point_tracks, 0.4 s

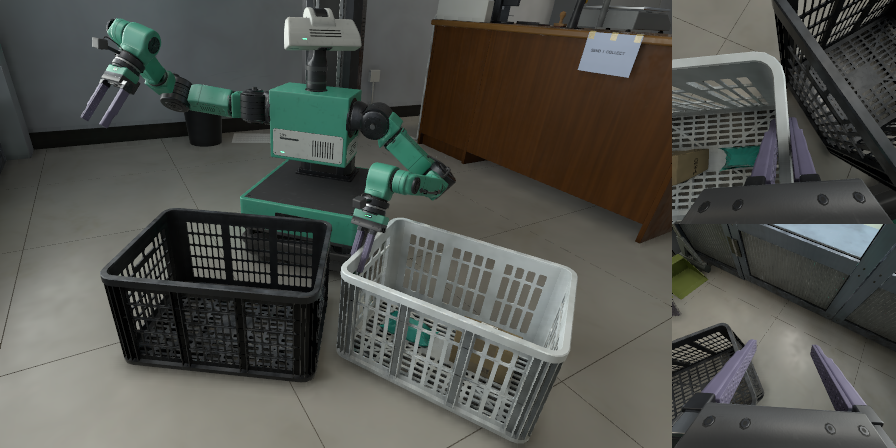R -580 -255 967, -43 89 -14, -81 -31 50, 80. L 51 104 995, -29 96 5, -86 -28 43, 14. Camera 790, 5 -88 -47
0: (120.2, 76.0, 0.984)
1: (105.7, 121.4, 0.942)
2: (84.8, 114.0, 0.992)
10: (369.4, 218.7, 0.989)
11: (349.3, 262.7, 1.002)
12: (361.4, 267.2, 0.988)

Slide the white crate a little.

0: (120.2, 75.9, 0.984)
1: (105.7, 121.4, 0.942)
2: (84.7, 113.9, 0.992)
10: (357.2, 227.4, 0.945)
11: (344.6, 276.7, 0.947)
12: (352.9, 278.3, 0.943)
